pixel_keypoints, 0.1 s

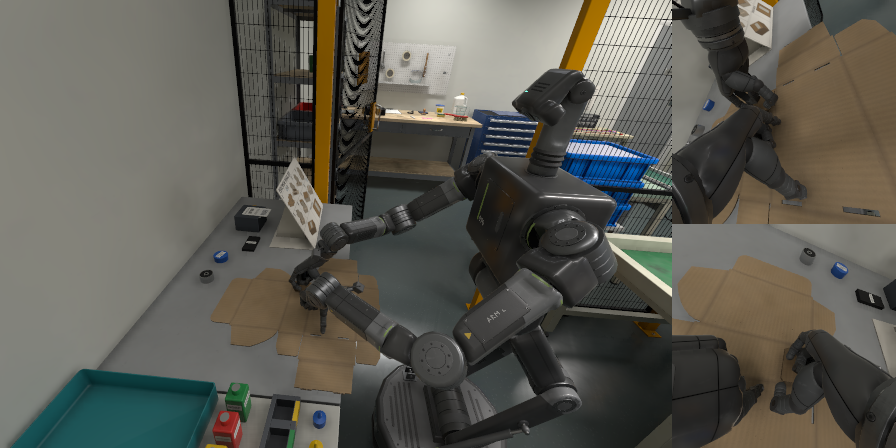R -97 230 1010, 6 97 22, -93 -3 36, 24, tips 16 20 106, 17 74 107, 6 44 74, -10 40 66, -22 39 60. L -55 283 937, -6 87 49, 28 49 -83, 74, tips 15 14 121, 15 -106 123, 6 -43 75, -10 -41 66, -22 -39 60. Base. Camera 1523, 5 -87 -49

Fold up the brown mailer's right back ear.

R466542480477594478463592482t500500500i500501501m500500500r500500500l500500500 L483595506485652513479625498t500494502i499494497m500500500r500500500l500500500 B500500500
